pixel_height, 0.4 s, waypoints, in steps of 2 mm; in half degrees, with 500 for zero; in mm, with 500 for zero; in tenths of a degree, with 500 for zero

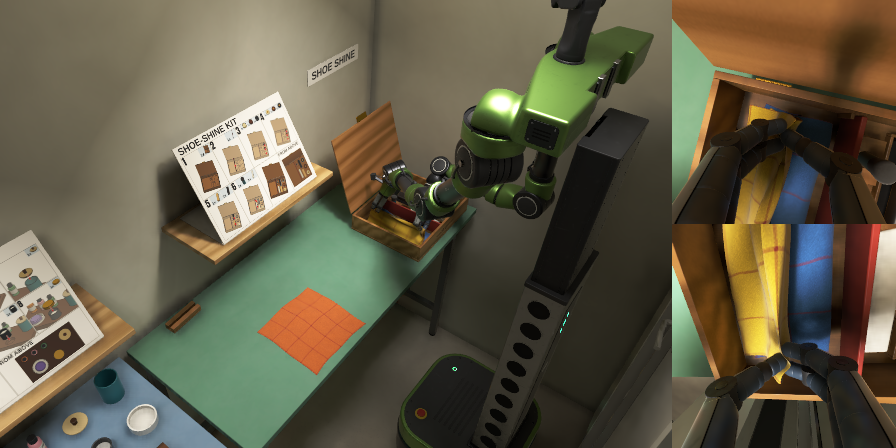R 321 1322 1503, -9 99 -11, 62 14 77, 0, tips 0 -5 141, 12 6 144, -12 6 144. L 167 1325 1623, -36 93 4, 47 14 87, 0, tips 0 5 142, 12 -5 144, -12 -6 144. Base. Camera 2240, 0 66 75, 100 0 0

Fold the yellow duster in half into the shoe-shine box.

R421226459499500500500t500516490i500486493m500486493 L377205459500501501500t500484491i500513494m500514493
